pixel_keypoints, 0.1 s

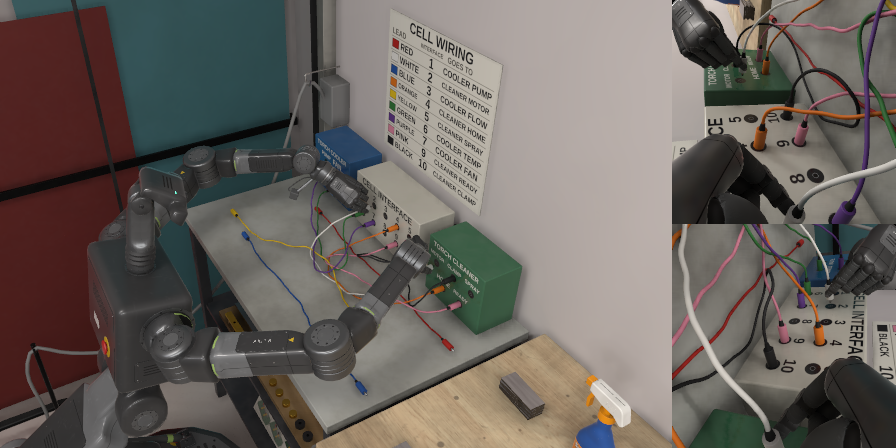R 229 112 1723, 62 38 69, -49 -50 71, 3, tips 15 33 124, 16 58 126, 7 45 62, -10 43 55, -22 42 51. L 79 -46 1938, 61 37 71, -51 -50 70, 3, tips 14 -34 125, 16 -58 126, 7 -46 62, -10 -43 56, -22 -42 51. Base. Camera 1215, 0 -81 -59

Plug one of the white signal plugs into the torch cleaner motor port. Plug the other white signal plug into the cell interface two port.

R566534502592562504588556501t501514496i502486495m500500500r500500500l501499501 L505447500527472500530476503t502482494i503518494r500501500l500500500 B500500500
